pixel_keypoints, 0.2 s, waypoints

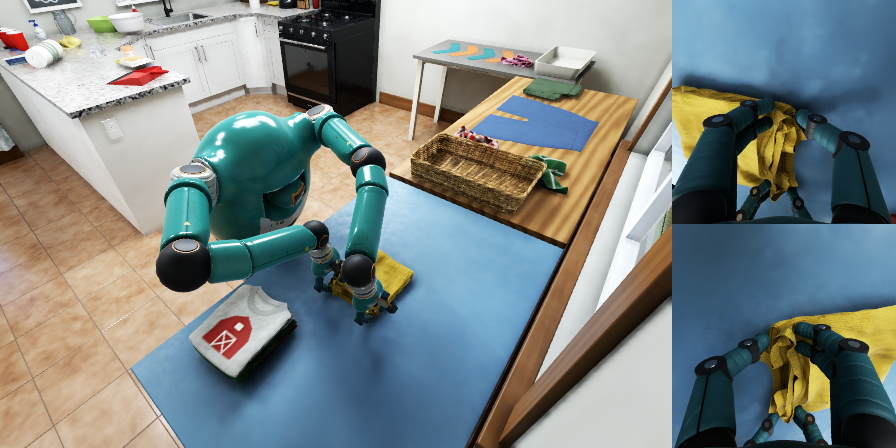R -7 168 973, 19 61 77, 65 -67 36, 27, tips 0 -24 145, 12 20 147, -12 19 147. L 102 234 893, 23 57 79, -63 70 -32, 23, tips 0 22 145, 12 -18 147, -12 -20 147. Base. Camera 1574, -3 -75 -66

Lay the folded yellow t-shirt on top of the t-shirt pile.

R488555501493591507502576502t500504500i500495500m500494499 L528604502534634508541620502t500495500i500506500m500505500 B500500500
